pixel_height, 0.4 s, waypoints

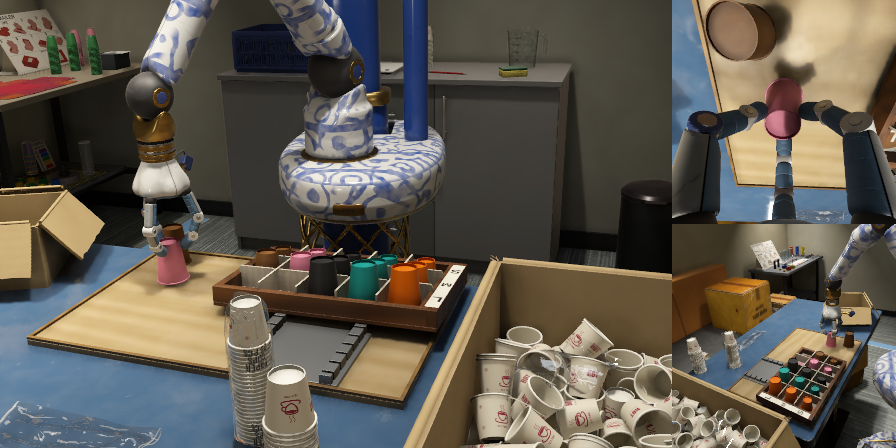R -303 464 1212, 0 100 1, 68 0 -73, 35, tips 0 -27 146, 22 13 146, -21 12 147. Base. Camera 546, -1 34 94, 100 4 0

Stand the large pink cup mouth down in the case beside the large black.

R179215135498500500485t500502499i497499499m503498499 B500500500
